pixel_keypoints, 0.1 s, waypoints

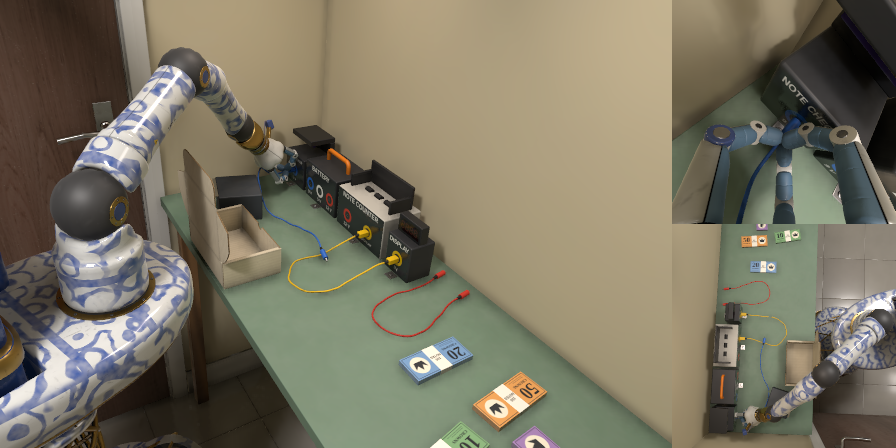R -143 -154 1573, 40 36 84, 78 34 -52, 2, tips 0 -10 132, 5 3 129, -9 5 133. Base. Camera 745, 6 -85 -52

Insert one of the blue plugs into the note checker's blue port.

R431390500447417502455422498t500494500i509505503m495503499 B500500500
